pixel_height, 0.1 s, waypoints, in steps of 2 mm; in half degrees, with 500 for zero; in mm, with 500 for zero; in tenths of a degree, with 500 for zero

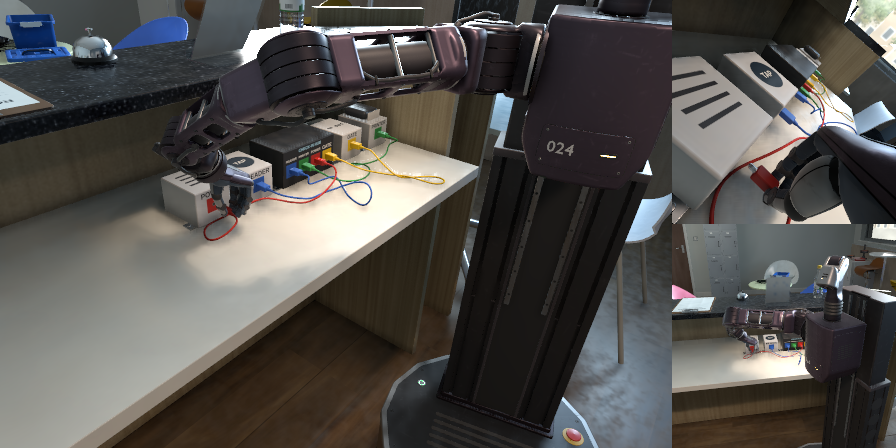R -184 460 825, -4 100 7, 61 -3 79, 6, tips 16 29 105, 18 49 107, 4 45 105, -11 39 102, -23 41 92. Base. Camera 1257, 2 51 86, 100 -4 0

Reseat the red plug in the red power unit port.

R228207399499497498494t499515495i499489496m500495498r500501500l500500500 B500500500
